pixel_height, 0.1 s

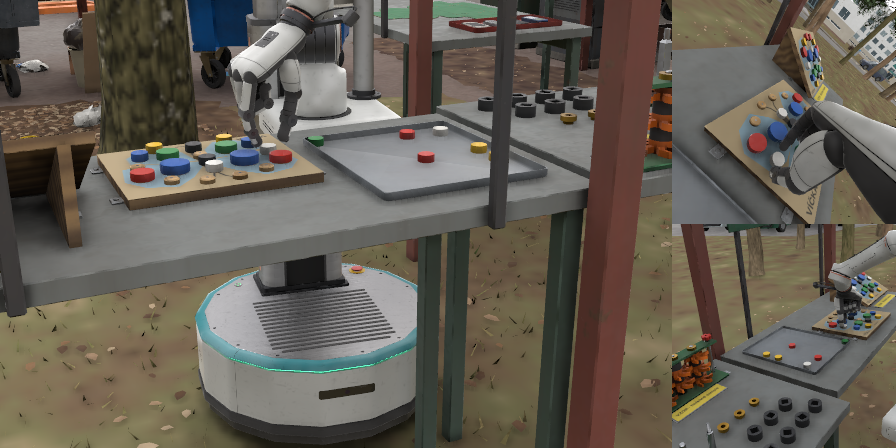R -126 429 1607, 1 100 0, -82 0 -58, 20, tips 21 38 177, 22 93 178, 10 64 89, -15 61 80, -31 59 72. Camera 483, -1 35 94, 100 1 0

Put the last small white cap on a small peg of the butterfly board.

R284122070500490500501t500499500i500501500m500499507r501496507l500498507
